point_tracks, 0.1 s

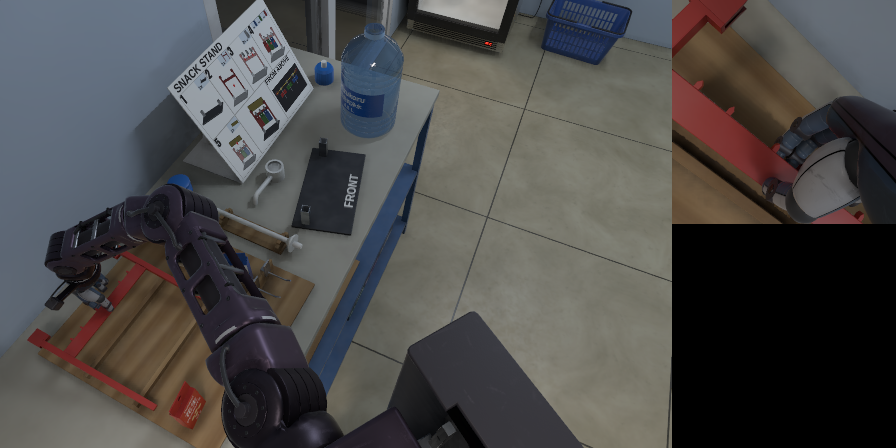R -471 170 968, 41 67 62, -80 -7 60, 7, tips 13 31 102, 20 51 104, 6 50 104, -8 33 50, -18 34 46. Base. Camera 962, 0 -57 -82
0: (61.5, 270.3, 0.893)
1: (109.6, 307.0, 0.959)
2: (102.9, 304.7, 0.976)
3: (0.013, 0.031, 0.102)
4: (0.020, 0.051, 0.104)
5: (0.006, 0.050, 0.104)
6: (-0.008, 0.033, 0.050)
7: (-0.018, 0.034, 0.046)
base: (0.000, 0.000, 0.000)

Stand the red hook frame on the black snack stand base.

0: (57.8, 264.2, 0.866)
1: (106.1, 302.0, 0.936)
2: (100.9, 300.2, 0.947)
3: (0.015, 0.050, 0.094)
4: (0.018, 0.041, 0.101)
5: (0.005, 0.041, 0.099)
6: (-0.008, 0.033, 0.049)
7: (-0.018, 0.034, 0.044)
